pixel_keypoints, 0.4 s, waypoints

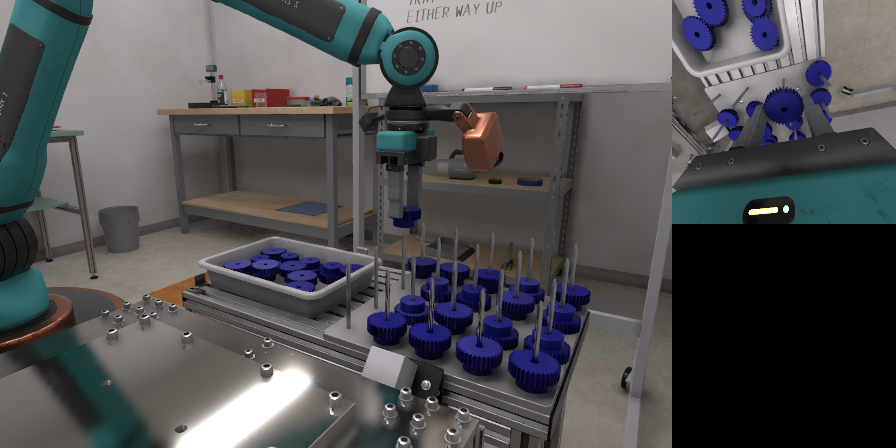R 112 -28 732, 1 97 25, 58 -21 79, 50. Camera 300, -1 -97 -25

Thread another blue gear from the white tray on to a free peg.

R569366502558484506576473497
